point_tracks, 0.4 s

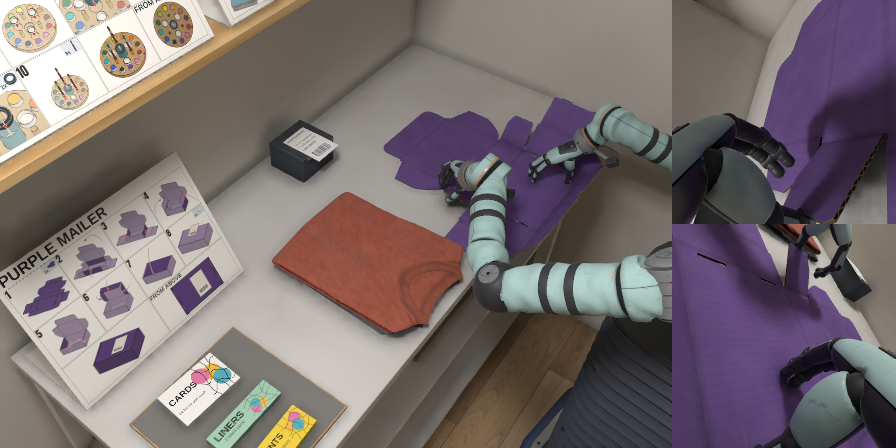R 524 -109 1661, -3 66 75, -100 -6 1, 71, tips 12 -3 104, 18 80 105, 4 81 106. L 262 -81 1597, -31 56 77, 14 83 -55, 38, tips 9 -13 104, 18 -63 105, 4 -63 105. Base. Camera 1140, 0 -69 -72
0: (563.4, 141.4, 1.571)
1: (568.1, 179.5, 1.661)
2: (530.7, 177.1, 1.662)
3: (0.012, -0.003, 0.104)
4: (0.018, 0.080, 0.105)
5: (0.004, 0.081, 0.106)
10: (470.1, 155.8, 1.505)
11: (449.5, 198.2, 1.581)
12: (443.9, 178.7, 1.613)
13: (0.009, -0.013, 0.104)
14: (0.018, -0.063, 0.105)
15: (0.004, -0.063, 0.105)
base: (0.000, 0.000, 0.000)

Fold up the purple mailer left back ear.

0: (560.5, 142.1, 1.580)
1: (567.2, 180.5, 1.665)
2: (530.8, 179.4, 1.668)
3: (0.013, 0.001, 0.105)
4: (0.018, 0.081, 0.105)
5: (0.004, 0.083, 0.106)
10: (478.0, 136.8, 1.523)
11: (460.3, 182.2, 1.593)
12: (458.0, 166.7, 1.628)
13: (0.017, -0.019, 0.104)
14: (0.018, -0.064, 0.105)
